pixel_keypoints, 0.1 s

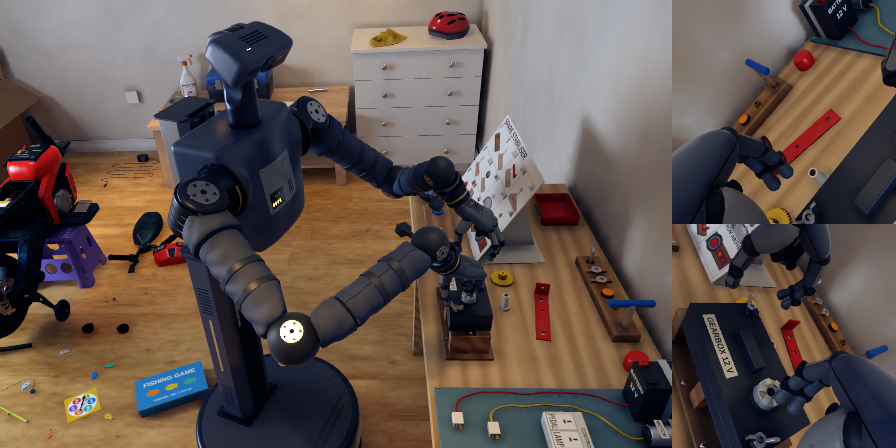R 267 157 1227, 6 83 56, 82 -36 45, 47, tips 15 18 125, 23 81 126, 6 80 125, -10 40 66, -22 39 60. L 341 66 1353, 5 83 55, -93 -17 34, 61, tips 15 -5 125, 23 -82 126, 6 -79 125, -10 -40 66, -21 -39 60. Base. Camera 990, -6 -83 -56

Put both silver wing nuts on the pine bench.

R623541501612613503627597498t500508500i500488500m500488500r500500500l500500500 L643478501626536497651543504t500489500i500512500m500512500r500500500l500500500 B500500500
